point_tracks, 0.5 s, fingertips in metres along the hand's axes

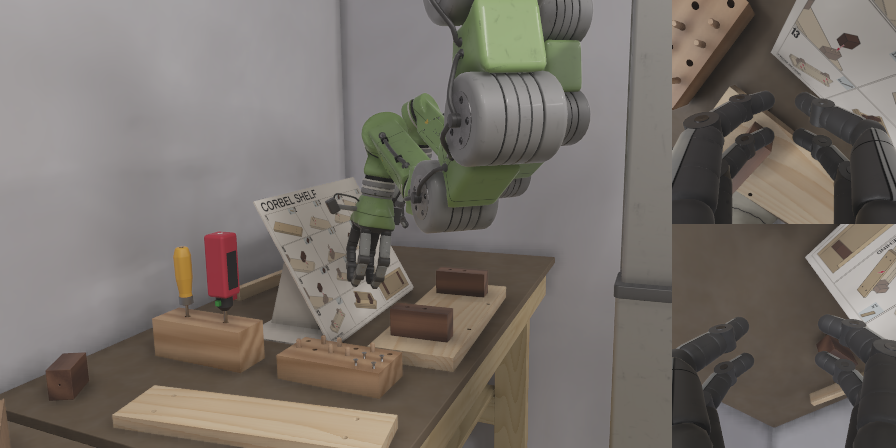R 192 -13 1524, -2 95 30, -92 10 -37, 58, tips 18 -37 147, 18 37 147, -18 37 147, -18 -37 146. L 50 97 1144, -16 98 12, -22 -15 96, 16, tips 18 16 147, 18 -16 147, -18 -16 147, -18 16 146. Base. Camera 420, -4 -98 -17
0: (417.3, 169.1, 1.487)
1: (428.5, 216.2, 1.538)
2: (400.2, 219.3, 1.509)
3 thumb: (0.018, -0.037, 0.147)
4 index: (0.018, 0.037, 0.147)
5 middle: (-0.018, 0.037, 0.147)
6 ring: (-0.018, -0.037, 0.146)
10: (373.1, 211.3, 1.129)
11: (359.8, 274.1, 1.161)
12: (365.0, 278.8, 1.126)
13 thumb: (0.018, 0.016, 0.147)
14 index: (0.018, -0.016, 0.147)
15 middle: (-0.018, -0.016, 0.147)
16 ring: (-0.018, 0.016, 0.146)
base: (0.000, 0.000, 0.000)

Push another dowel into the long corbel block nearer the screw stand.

0: (417.2, 169.0, 1.487)
1: (428.3, 216.2, 1.538)
2: (400.2, 219.3, 1.509)
3 thumb: (0.018, -0.036, 0.147)
4 index: (0.018, 0.036, 0.146)
5 middle: (-0.018, 0.037, 0.146)
6 ring: (-0.018, -0.036, 0.147)
10: (315.7, 227.6, 1.041)
11: (318.2, 294.5, 1.080)
12: (323.7, 300.5, 1.045)
14 index: (0.018, -0.017, 0.147)
15 middle: (-0.018, -0.017, 0.147)
16 ring: (-0.018, 0.017, 0.147)
